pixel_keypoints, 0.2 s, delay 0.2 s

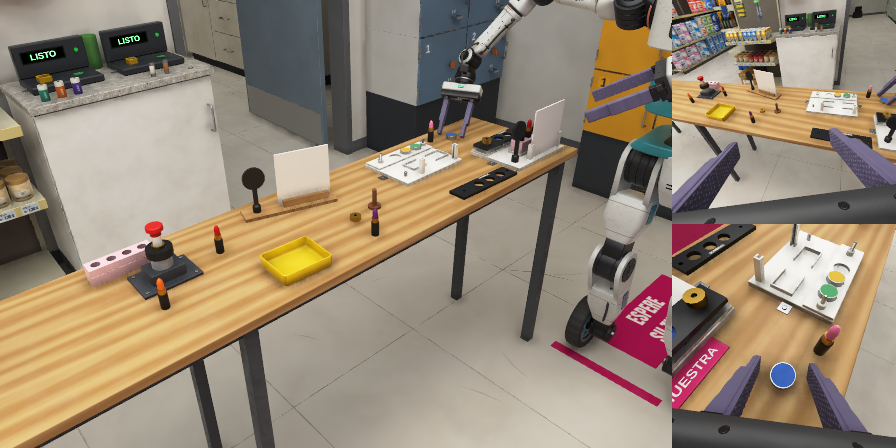R 386 -307 1876, -26 96 -6, -88 -21 42, 66. L 542 -249 1166, -75 26 61, 45 -47 76, 128. Base. Camera 1531, -4 -86 -51

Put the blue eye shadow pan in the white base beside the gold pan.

R622312500621364504606361496 L820285500 B500500500
